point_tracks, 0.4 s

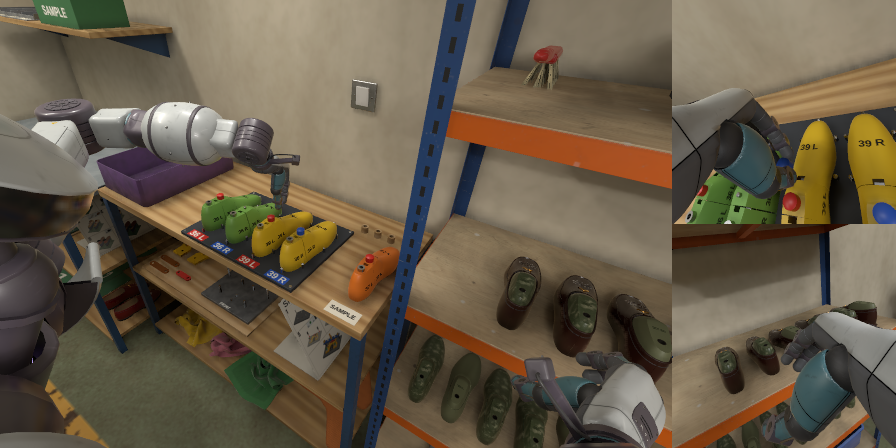R 308 211 476, -1 19 98, 97 -23 5, 80, tips 21 8 153, 30 108 155, 6 108 154. L -166 -70 1008, -3 82 57, -9 56 -82, 12, tips 21 -42 153, 30 -74 155, 6 -74 155. Base. Camera 1514, 4 -82 -57
0: (630.4, 402.2, 0.358)
1: (522.9, 383.6, 0.474)
2: (590.0, 365.6, 0.479)
3: (0.021, 0.008, 0.153)
4: (0.030, 0.108, 0.155)
5: (0.006, 0.108, 0.154)
10: (276.1, 161.6, 0.940)
11: (277.4, 202.1, 0.995)
12: (279.9, 196.6, 1.021)
13: (0.021, -0.042, 0.153)
14: (0.030, -0.074, 0.155)
15: (0.006, -0.074, 0.155)
base: (0.000, 0.000, 0.000)

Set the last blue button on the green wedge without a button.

0: (630.3, 402.3, 0.359)
1: (522.8, 383.8, 0.474)
2: (590.0, 365.9, 0.479)
3: (0.022, 0.008, 0.153)
10: (242.5, 158.7, 0.958)
11: (246.0, 197.7, 1.017)
12: (247.6, 194.3, 1.034)
13: (0.022, -0.053, 0.150)
14: (0.029, -0.065, 0.152)
15: (0.006, -0.070, 0.153)
